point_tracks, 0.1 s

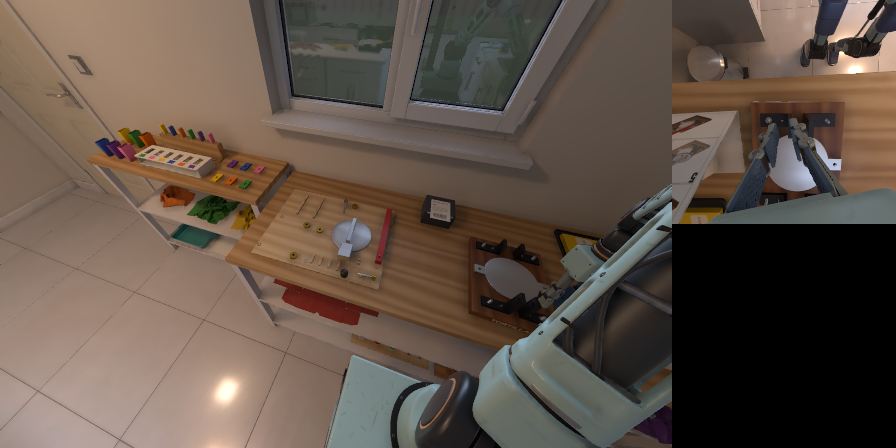R 576 203 593, -1 74 67, -99 -8 7, 21. Base. Camera 730, 0 -66 -75
0: (587.1, 272.5, 0.513)
1: (560.8, 300.4, 0.591)
2: (544.3, 298.8, 0.594)
base: (0.000, 0.000, 0.000)

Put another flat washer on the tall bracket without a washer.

0: (554.8, 263.3, 0.531)
1: (536.7, 293.9, 0.603)
2: (522.0, 294.8, 0.601)
